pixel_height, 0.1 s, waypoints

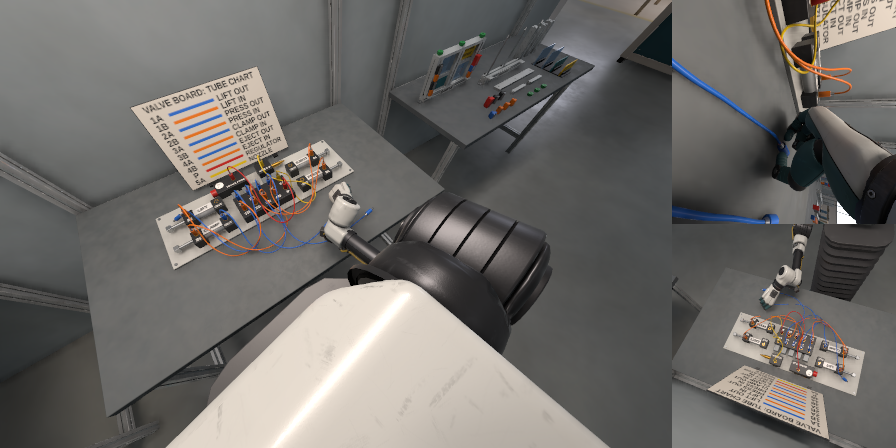R 44 691 494, 48 79 38, -62 0 79, 9, tips 17 30 107, 17 65 108, 7 44 74, -10 40 66, -21 39 60. Base. Head -45 60. Camera 695, 0 87 50, 100 0 0

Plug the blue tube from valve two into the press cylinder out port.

R347201000500499500500t500500500i500501500m500500500r500500500l500500500 B500500500 E501499
